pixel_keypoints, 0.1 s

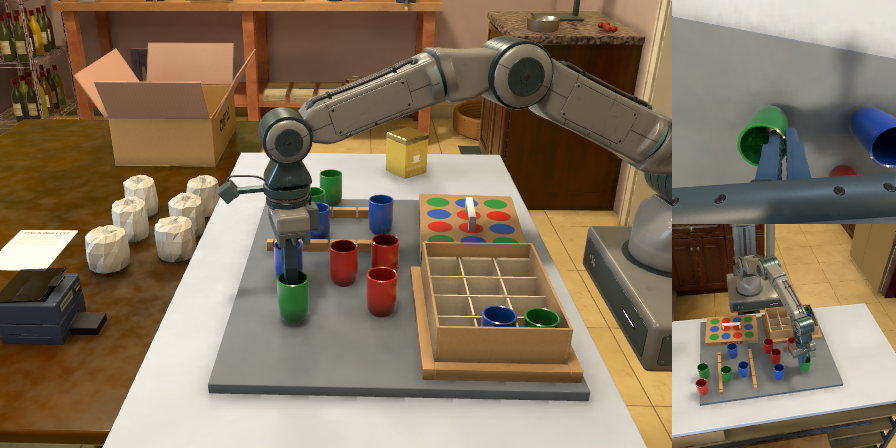R -71 79 1094, 1 92 39, -22 -38 90, 4. Base. Camera 632, 0 -90 -43

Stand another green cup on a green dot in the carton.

R451427482455544480452531485 B500500500
